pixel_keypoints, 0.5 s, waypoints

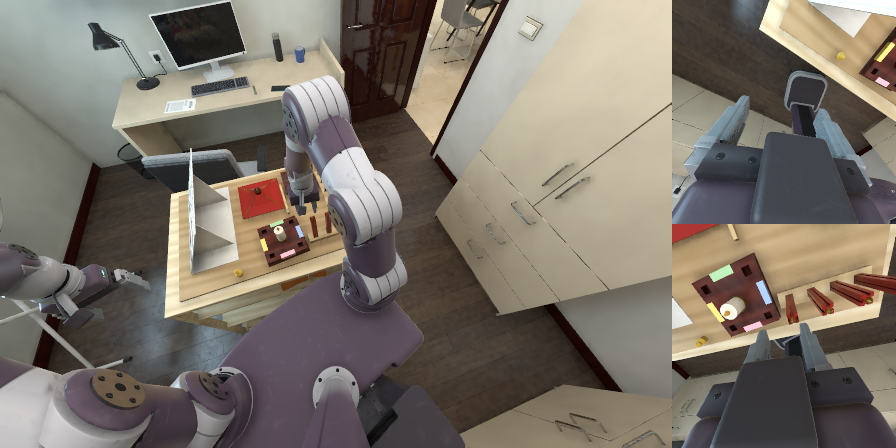R -105 -52 808, -1 48 87, 97 -21 13, 44. L -506 179 528, 0 50 87, 79 -53 31, 94. Base. Head -38 60. Camera 912, 0 -50 -87

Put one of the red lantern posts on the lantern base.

R471451533466486525483478528 L234592501311589501259635501 E501500
